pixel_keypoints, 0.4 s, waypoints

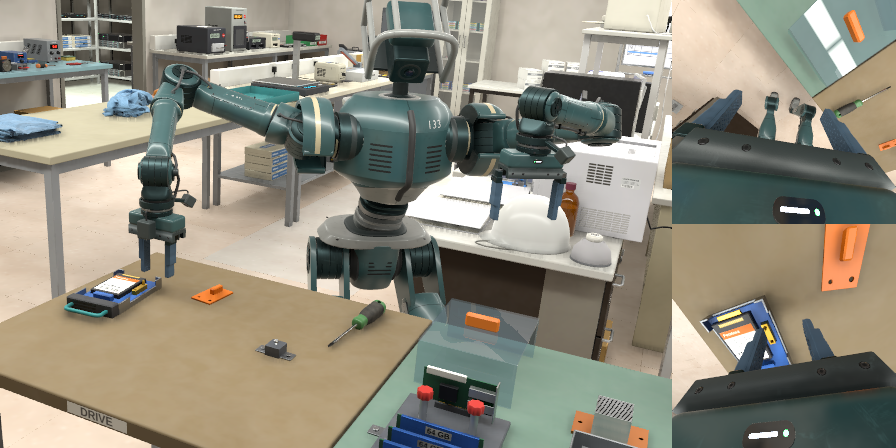R -375 93 1506, -6 95 30, 91 18 -38, 51. L 360 -21 1376, -6 95 31, -98 0 -21, 110. Base. Camera 640, 6 -95 -31

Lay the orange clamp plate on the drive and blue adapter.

R379490521369565520388573522 L694391500
